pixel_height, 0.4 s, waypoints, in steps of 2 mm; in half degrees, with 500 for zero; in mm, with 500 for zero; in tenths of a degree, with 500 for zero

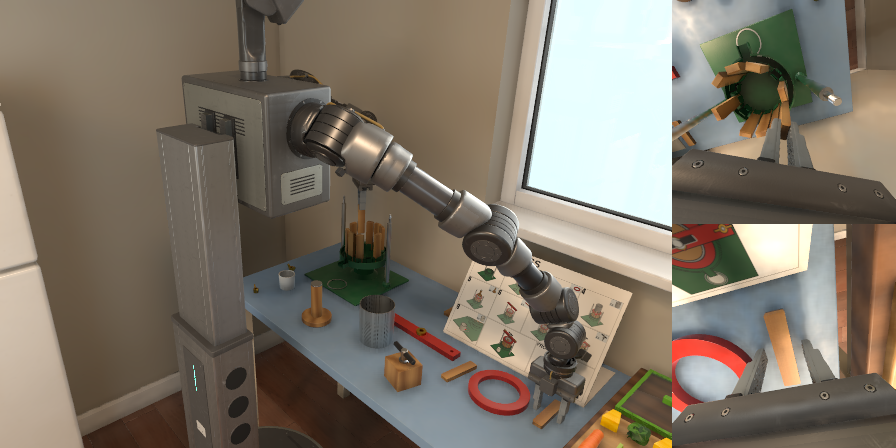R 515 892 960, 0 100 0, 66 0 -75, 49. L 96 659 1696, 1 100 0, -19 0 98, 11. Base. Camera 1667, 0 40 92, 100 -1 0

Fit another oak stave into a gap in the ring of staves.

R548410387500500500500 L360215483500500500489 B500500500
